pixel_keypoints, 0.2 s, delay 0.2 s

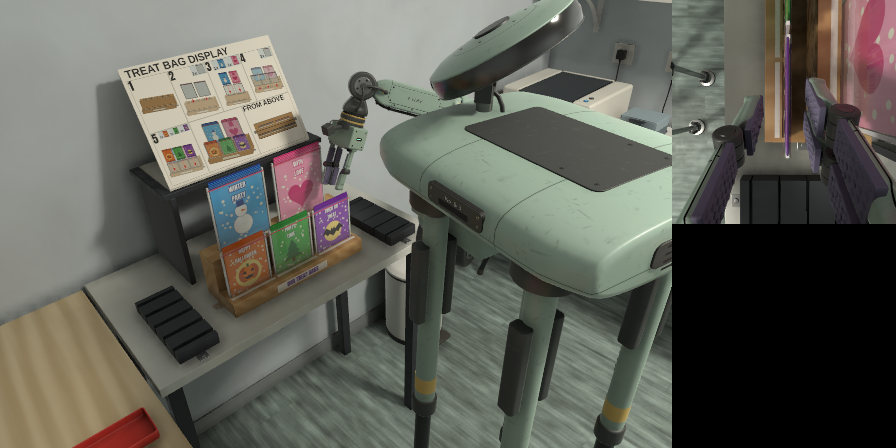R -3 -112 1375, -27 93 26, -64 -38 67, 31. Base. Camera 862, -6 -85 -53

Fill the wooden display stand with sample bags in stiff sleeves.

R532347463531427450505409476 B500500500
